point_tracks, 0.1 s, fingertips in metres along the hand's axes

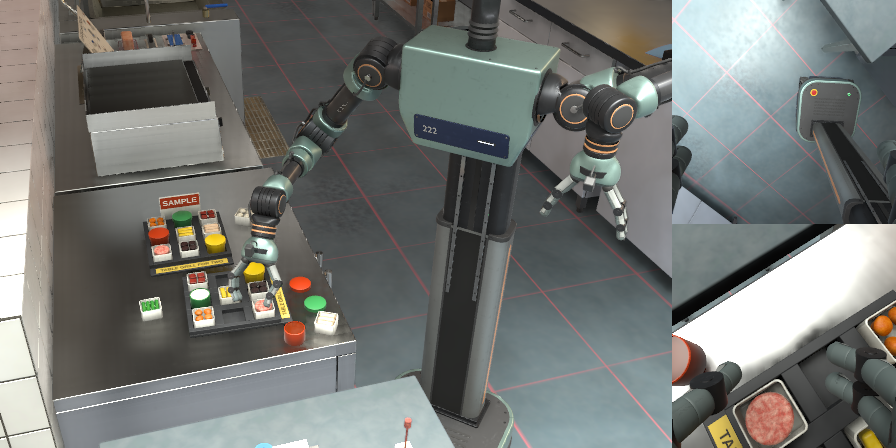R -202 178 1815, -17 99 2, -96 -17 22, 59, tips 0 -39 146, 12 37 147, -12 37 147. L 481 -9 1465, -2 84 55, -88 -27 39, 126, tips 0 75 145, 12 -74 147, -12 -74 147. Base. Camera 1226, 2 -84 -55
0: (259.7, 247.7, 1.813)
1: (266.7, 299.8, 1.806)
2: (236.1, 293.6, 1.823)
3 thumb: (0.000, -0.039, 0.146)
4 index: (0.012, 0.037, 0.147)
5 middle: (-0.012, 0.037, 0.147)
10: (595.2, 164.2, 1.399)
11: (545.4, 208.6, 1.493)
12: (621.2, 228.8, 1.436)
13 thumb: (0.000, 0.075, 0.145)
14 index: (0.012, -0.074, 0.147)
15 middle: (-0.012, -0.074, 0.147)
base: (0.000, 0.000, 0.000)

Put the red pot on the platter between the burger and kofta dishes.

0: (279.3, 254.4, 1.793)
1: (286.9, 307.1, 1.787)
2: (255.6, 300.8, 1.805)
4 index: (0.012, 0.038, 0.147)
10: (595.3, 164.2, 1.399)
11: (545.4, 208.6, 1.493)
12: (621.2, 228.8, 1.436)
